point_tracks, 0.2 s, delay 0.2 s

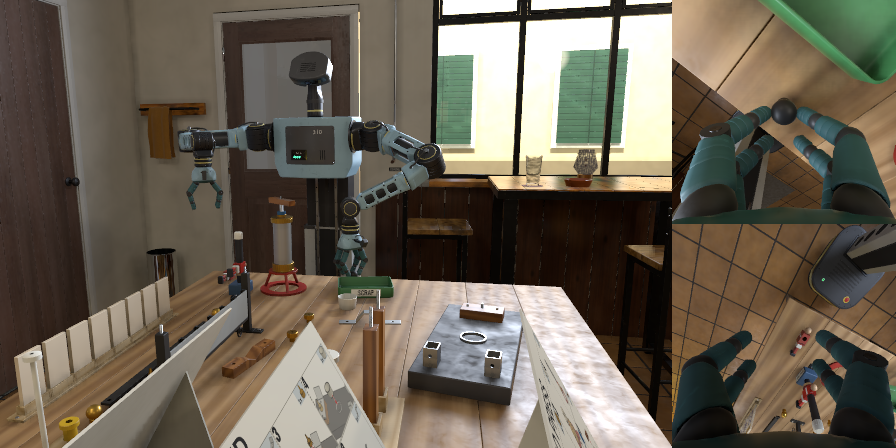R -461 -69 1846, 1 98 18, 96 -6 27, 66, tips 19 -41 131, 19 41 131, -19 41 131, -19 -41 131. L 50 161 1783, 1 98 18, -84 11 -53, 25, tips 18 20 131, 19 -21 131, -19 -20 131, -19 19 131. Base. Camera 514, -1 -98 -18
0: (202.6, 169.5, 1.824)
1: (192.1, 204.2, 1.834)
2: (217.0, 202.9, 1.857)
3: (0.019, -0.041, 0.131)
4: (0.019, 0.041, 0.131)
5: (-0.019, 0.041, 0.131)
6: (-0.019, -0.041, 0.131)
10: (349.4, 235.8, 1.761)
11: (344.1, 271.3, 1.771)
12: (355.1, 269.2, 1.794)
13: (0.018, 0.020, 0.131)
14: (0.019, -0.021, 0.131)
15: (-0.019, -0.020, 0.131)
16: (-0.019, 0.019, 0.131)
base: (0.000, 0.000, 0.000)

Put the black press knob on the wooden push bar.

0: (202.6, 169.5, 1.824)
1: (192.1, 204.2, 1.834)
2: (217.1, 202.9, 1.857)
10: (349.5, 236.3, 1.761)
11: (346.6, 271.3, 1.776)
12: (352.8, 270.1, 1.790)
13: (0.018, 0.004, 0.125)
14: (0.019, 0.004, 0.121)
15: (-0.019, 0.002, 0.123)
16: (-0.019, -0.003, 0.122)
